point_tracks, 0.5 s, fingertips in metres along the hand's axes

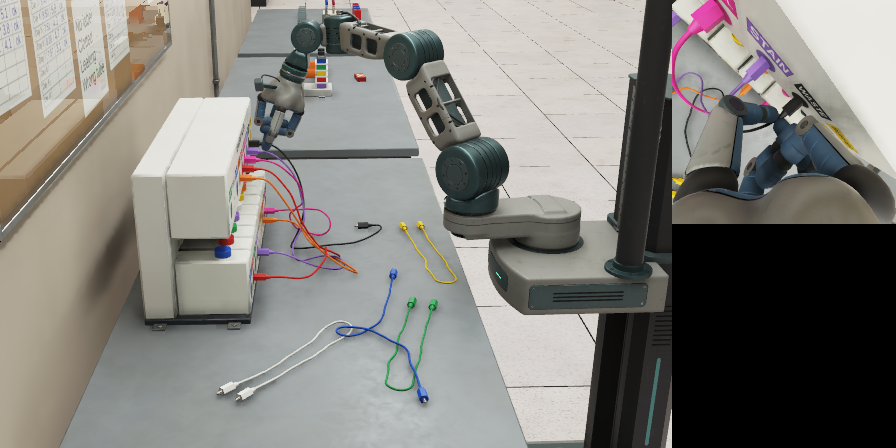R -161 -190 2039, -38 87 31, -8 -37 93, 0, tips 0 -24 154, -23 0 94, 0 -6 147, 16 0 122. Base. Camera 789, -1 -93 -37
0: (283.9, 93.4, 2.002)
1: (265.4, 142.2, 2.030)
2: (265.4, 139.8, 2.049)
3 thumb: (0.000, -0.024, 0.154)
4 index: (-0.023, 0.000, 0.094)
5 middle: (0.000, -0.006, 0.147)
6 ring: (0.016, 0.000, 0.122)
base: (0.000, 0.000, 0.000)

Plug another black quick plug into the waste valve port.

0: (284.2, 93.4, 1.998)
1: (265.7, 142.5, 2.025)
2: (265.6, 139.7, 2.046)
3 thumb: (0.000, -0.026, 0.156)
4 index: (-0.024, 0.000, 0.098)
5 middle: (0.000, -0.003, 0.147)
6 ring: (0.022, 0.000, 0.112)
